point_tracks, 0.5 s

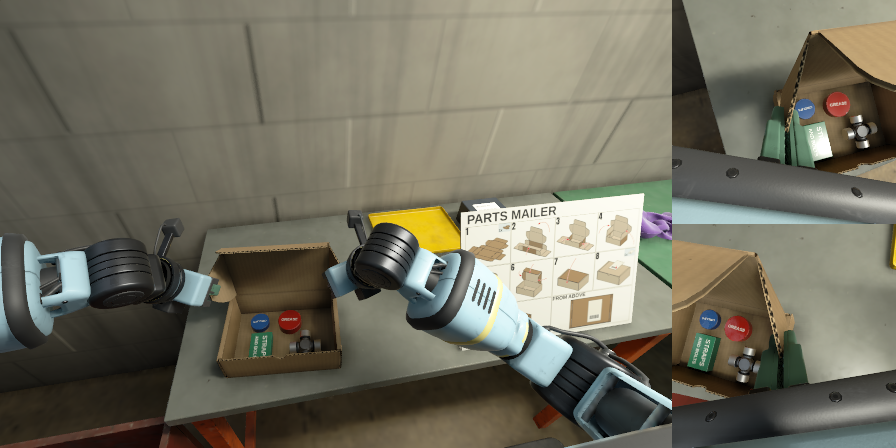R 13 113 604, -27 33 90, 87 -32 38, 2. L -239 124 584, 18 30 94, 95 20 -24, 2. Base. Head -10 40. Camera 635, 0 -77 -64
0: (362.9, 267.9, 0.496)
1: (336.5, 282.0, 0.600)
2: (346.2, 277.6, 0.609)
10: (166.5, 280.4, 0.472)
11: (215.1, 289.4, 0.581)
12: (205.2, 286.4, 0.587)
base: (0.000, 0.000, 0.000)
head: (-0.175, 0.697)

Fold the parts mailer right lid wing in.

0: (325.4, 311.3, 0.475)
1: (321.4, 296.7, 0.595)
2: (331.7, 296.8, 0.595)
10: (210.1, 317.2, 0.462)
11: (232.4, 300.5, 0.582)
12: (221.5, 302.6, 0.579)
head: (-0.172, 0.698)
